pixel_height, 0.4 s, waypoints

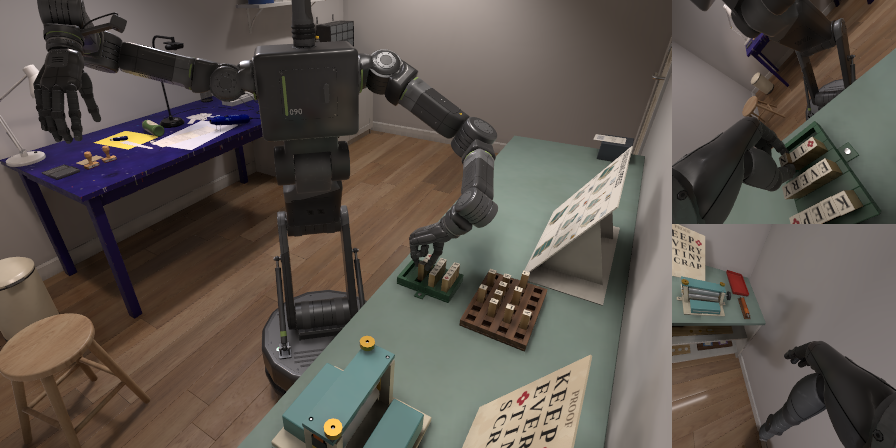R -500 242 798, 0 100 0, 13 0 -99, 96, tips 15 -12 123, 21 106 124, 4 106 125, -13 107 122, -28 104 102. L 204 656 866, -8 99 -9, 83 2 -56, 3, tips 15 -35 124, 16 -61 125, 7 -45 63, -10 -43 56, -22 -41 51. Base. Camera 722, -2 52 85, 100 3 0

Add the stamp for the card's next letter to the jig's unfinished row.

R085124479500500500500 L421265058499501499497t501490497i502511496m500500500r500500500l501501500 B500500500
